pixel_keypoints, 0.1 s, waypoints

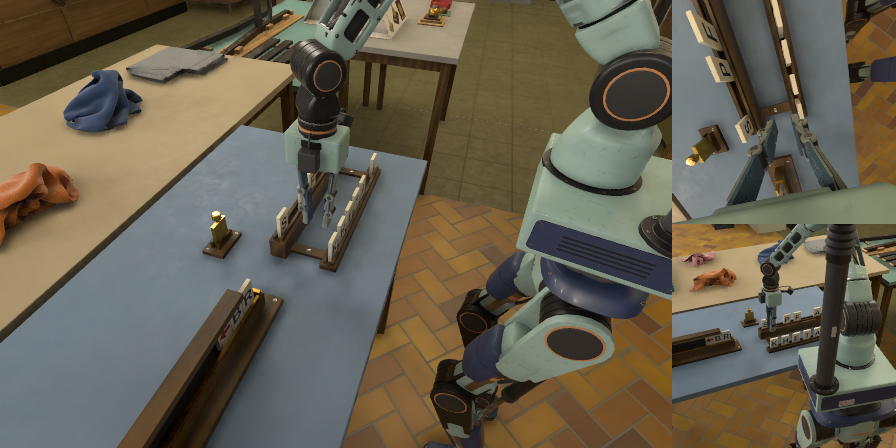R -36 -19 767, -4 75 66, 95 24 -22, 26. Base. Camera 612, 2 -75 -66

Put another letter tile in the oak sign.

R491396529478470526500478526 B500500500
